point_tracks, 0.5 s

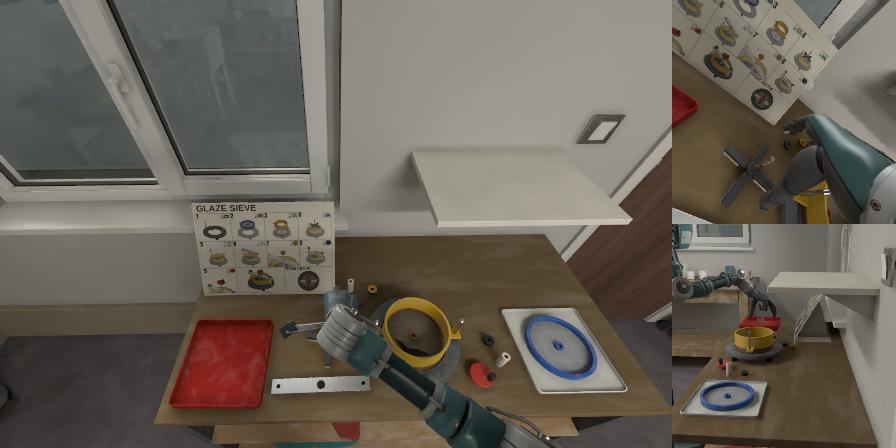R -5 242 727, 1 66 75, -3 -75 66, 96, tips 15 -12 123, 24 105 125, 6 106 126, -10 40 66, -22 40 60. Base. Camera 821, 0 -71 -71
0: (332.1, 296.8, 0.636)
1: (333.7, 342.3, 0.689)
2: (332.4, 297.6, 0.765)
3: (0.015, -0.012, 0.123)
4: (0.024, 0.105, 0.125)
5: (0.006, 0.106, 0.126)
6: (-0.010, 0.040, 0.066)
7: (-0.022, 0.040, 0.060)
base: (0.000, 0.000, 0.000)

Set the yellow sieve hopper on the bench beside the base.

0: (366.4, 305.7, 0.589)
1: (363.9, 342.9, 0.660)
2: (361.0, 306.4, 0.711)
3: (0.015, 0.007, 0.125)
4: (0.023, 0.083, 0.126)
5: (0.006, 0.085, 0.125)
6: (-0.010, 0.041, 0.066)
7: (-0.021, 0.040, 0.059)
